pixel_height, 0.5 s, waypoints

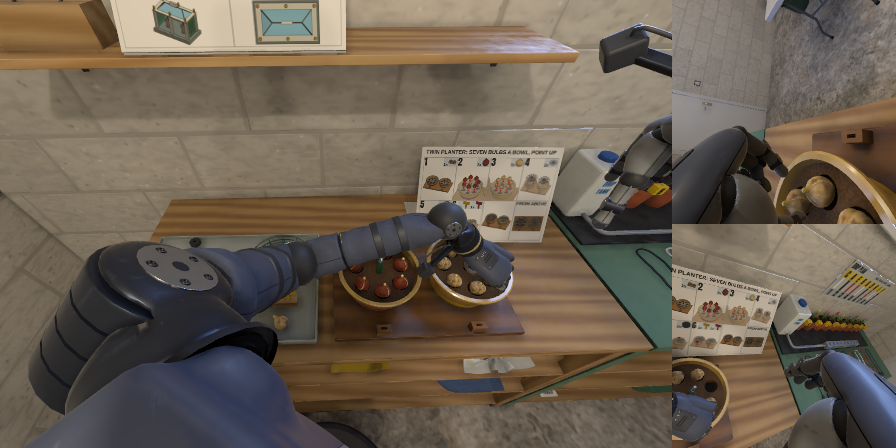R 364 236 269, 0 100 0, 68 0 73, 96, tips 15 -12 123, 21 106 124, 4 106 125, -13 107 122, -28 104 102. L 350 555 338, 37 87 32, -70 3 72, 24, tips 16 -20 124, 15 -74 125, 6 -43 73, -10 -40 64, -22 -39 57. Base. Head 43 47. Camera 698, 0 73 68, 100 0 0

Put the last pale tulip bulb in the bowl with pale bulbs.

R618186476 L486274157500500500499t499500500i500500500m500500501r500500502l500500501 B500500500
